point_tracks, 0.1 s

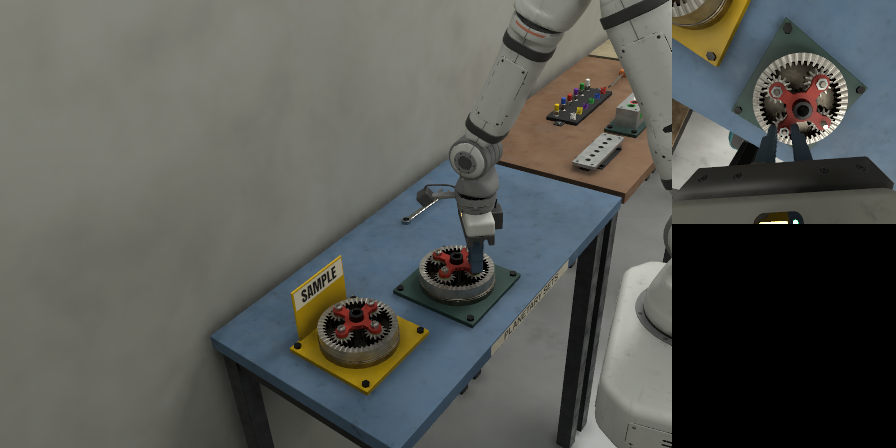R 255 69 1208, 11 83 54, 1 -54 84, 19. Base. Camera 814, -11 -83 -54
0: (474.6, 205.2, 1.143)
1: (476.2, 267.2, 1.191)
2: (472.6, 254.5, 1.224)
base: (0.000, 0.000, 0.000)

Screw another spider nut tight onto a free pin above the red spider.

0: (474.4, 205.1, 1.143)
1: (481.1, 265.9, 1.193)
2: (467.7, 255.7, 1.223)
